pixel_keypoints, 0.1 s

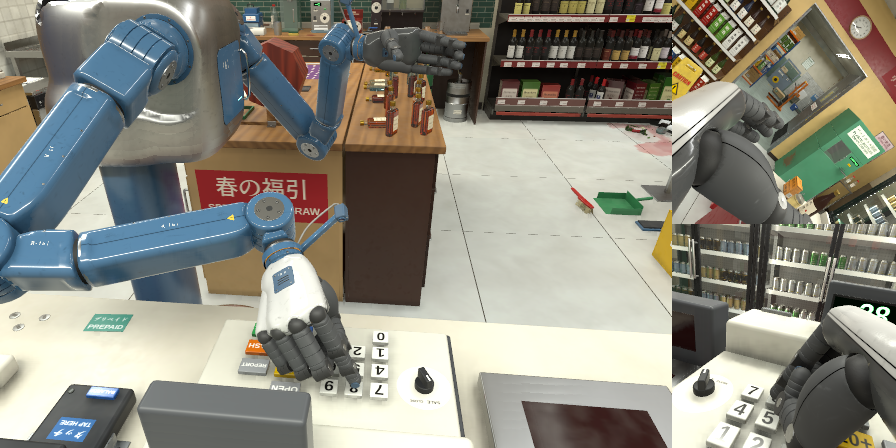R 20 216 670, 50 86 6, -10 13 -99, 0, tips 30 62 114, 24 69 177, 9 62 106, -14 57 94, -32 55 85. L 213 -396 1078, 38 51 -77, -92 22 -32, 136, tips 21 15 175, 30 -148 177, 6 -149 178, -18 -150 173, -40 -147 146. Camera 682, -1 -87 -50

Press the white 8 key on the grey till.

R473595524514695524513703524t501500500i500498499m500500500r500500500l500500500 L565227500561248500619238500
